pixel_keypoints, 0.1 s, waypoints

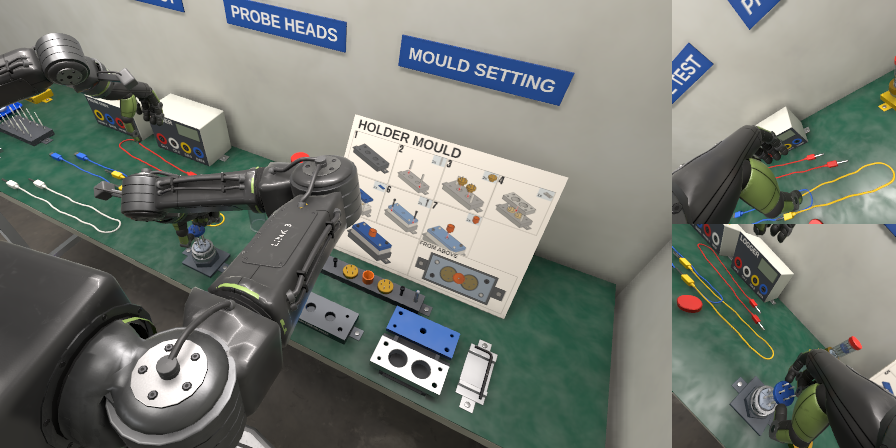R -287 18 854, -1 69 72, 26 -69 67, 19, tips 16 23 107, 17 70 108, 6 45 64, -10 42 57, -22 41 52. L -410 -208 890, -1 69 73, -31 69 -65, 53, tips 15 -13 124, 21 -81 126, 4 -81 125, -12 -82 122, -28 -84 109. Camera 738, 2 -68 -73

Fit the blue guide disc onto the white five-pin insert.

R346438486355517484366493490t499494500i499507500m500499502r500500502l500500502 L292279499302369503321344498t500500500i500500500m500500500r500499500l500500500
